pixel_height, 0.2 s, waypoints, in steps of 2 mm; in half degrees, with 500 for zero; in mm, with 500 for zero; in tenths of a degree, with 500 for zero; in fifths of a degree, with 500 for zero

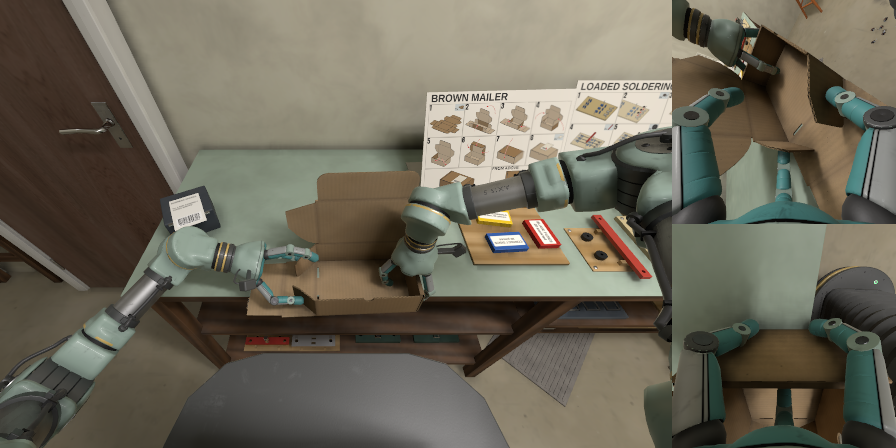R 167 593 343, 3 100 1, -47 2 -88, 64, tips 0 -40 147, 35 20 146, -33 20 146. L -72 540 335, 92 39 4, -16 46 -87, 103, tips 0 60 146, 50 -29 146, -53 -31 147. Base. Head 0 49. Camera 1461, 0 75 66, 100 0 0

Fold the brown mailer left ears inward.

R405282430500500497510t500500500i499501500m484504503 L305271459500500502496t500496500i496502500m498499500 B500500500
